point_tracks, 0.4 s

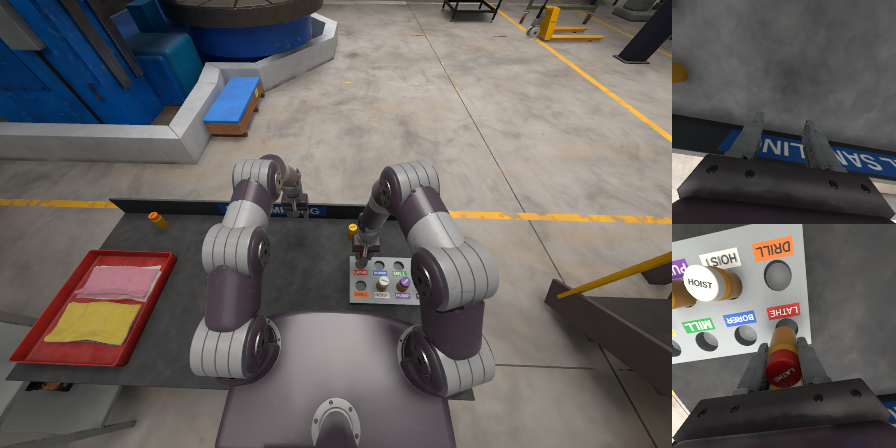R 105 121 858, 0 57 82, -100 -1 1, 38. L -155 -28 932, 0 57 82, -100 -2 1, 54. Base. Camera 879, 0 -57 -82
0: (365.8, 238.6, 0.760)
1: (370.0, 254.8, 0.858)
2: (354.8, 254.6, 0.859)
10: (293.3, 196.9, 0.834)
11: (288.8, 216.1, 0.932)
12: (306.6, 216.3, 0.931)
base: (0.000, 0.000, 0.000)

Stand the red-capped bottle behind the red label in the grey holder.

0: (363.7, 241.8, 0.768)
1: (367.4, 257.5, 0.866)
2: (353.5, 257.3, 0.867)
10: (293.3, 197.0, 0.834)
11: (288.8, 216.1, 0.932)
12: (306.6, 216.3, 0.932)
